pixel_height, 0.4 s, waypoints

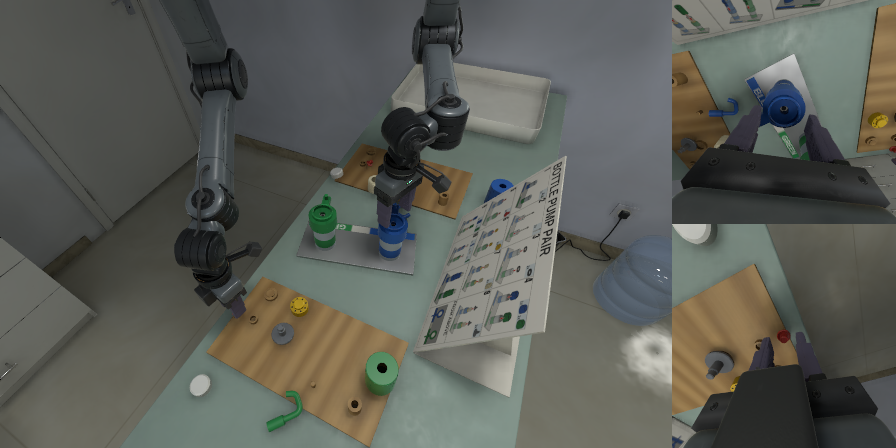R -255 679 355, 0 100 0, -77 0 64, 34. L 110 565 516, 0 100 0, -75 0 -67, 62. Base. Camera 724, -3 76 65, 100 4 0

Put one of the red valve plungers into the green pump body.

R234307031499500500500 L394211159500500500501 B500500500
